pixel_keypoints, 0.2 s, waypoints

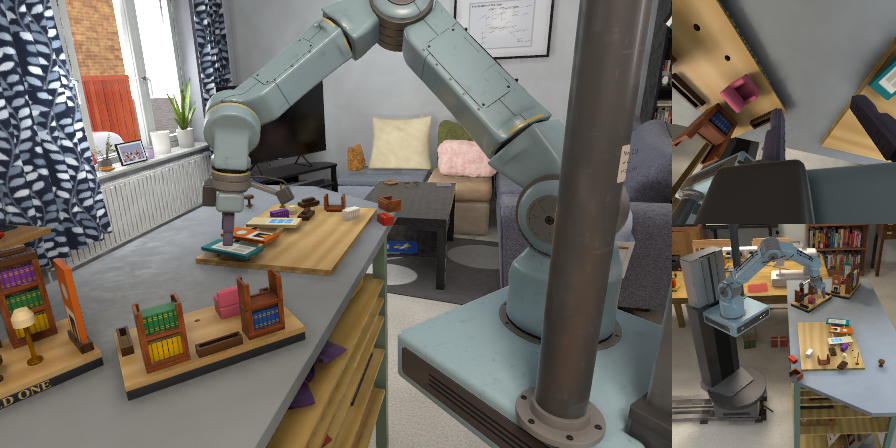R -184 23 782, -12 94 33, -25 -35 90, 66. Camera 393, -4 -95 -32

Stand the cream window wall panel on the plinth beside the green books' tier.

R411412566405521567405495562
